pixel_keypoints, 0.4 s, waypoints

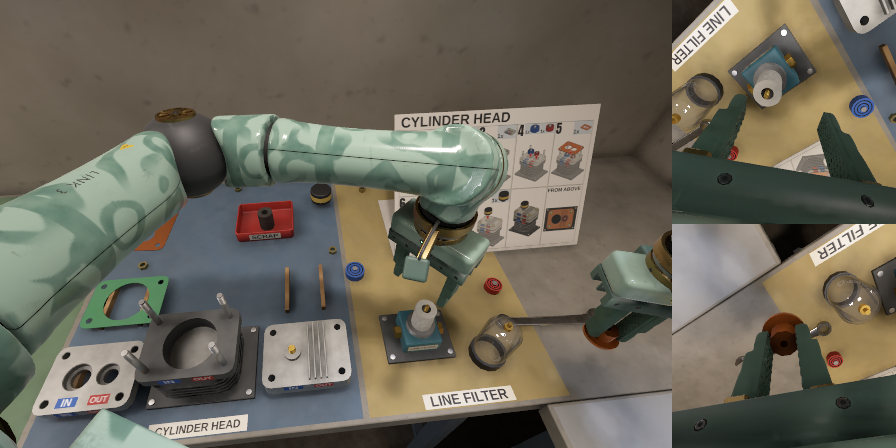R 353 134 425, 0 69 73, -98 -15 14, 22. L 126 85 486, 0 68 73, -72 -51 48, 65. Base. Head 19 47. Camera 584, 0 -68 -73

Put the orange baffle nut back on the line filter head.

R737545568698625563683626548 L517453528481516532552573512 B500501500 E500500
